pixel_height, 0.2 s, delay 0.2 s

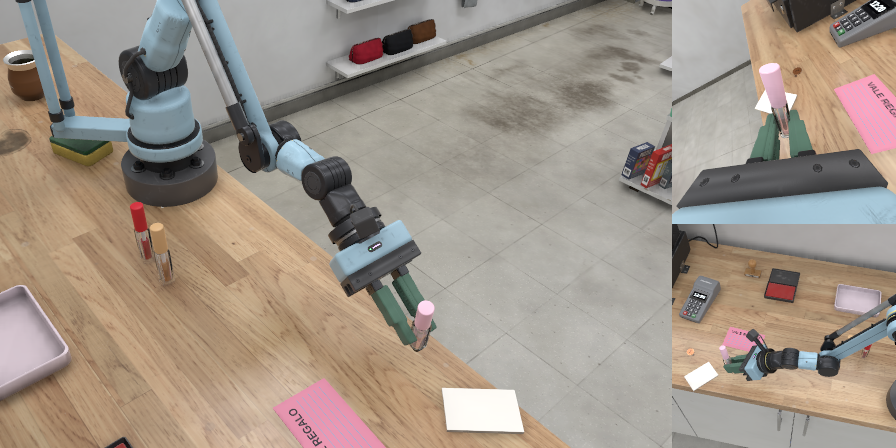R 107 593 534, 51 56 -65, -84 19 -50, 18. Camera 671, 1 63 78, 100 -2 0

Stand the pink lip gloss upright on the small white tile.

R475367064464485500482
